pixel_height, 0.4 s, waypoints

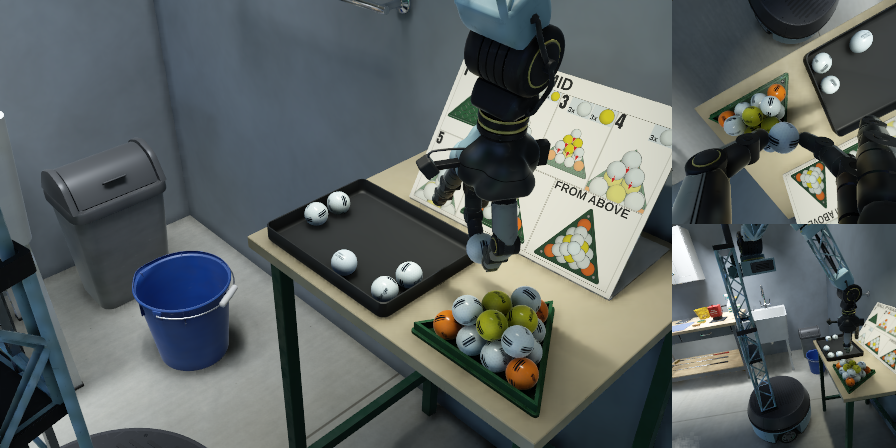R 182 570 795, -2 100 10, -17 -10 98, 37, tips 0 -32 176, 30 106 172, 0 29 178, -30 94 176. Camera 736, -2 56 83, 100 3 0

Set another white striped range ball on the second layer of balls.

R490255161500500500485t500507498i500503498m500488497r500500500
